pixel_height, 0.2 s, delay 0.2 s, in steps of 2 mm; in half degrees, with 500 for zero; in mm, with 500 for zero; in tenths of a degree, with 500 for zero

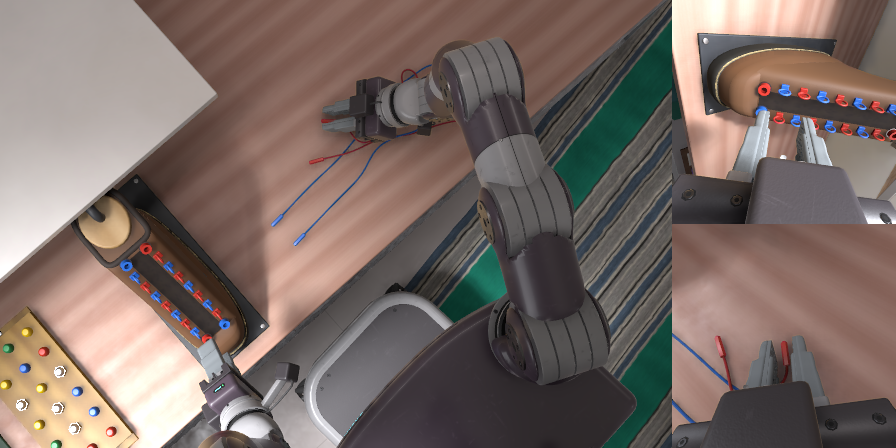R -4 1407 344, -73 68 2, 2 0 100, 18. L -175 1261 -50, -40 71 58, -47 -70 53, 30. Base. Camera 2266, 0 99 12, 100 0 0

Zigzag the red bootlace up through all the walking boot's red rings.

R334118429500500500500 L215356503500500500500 B500500500
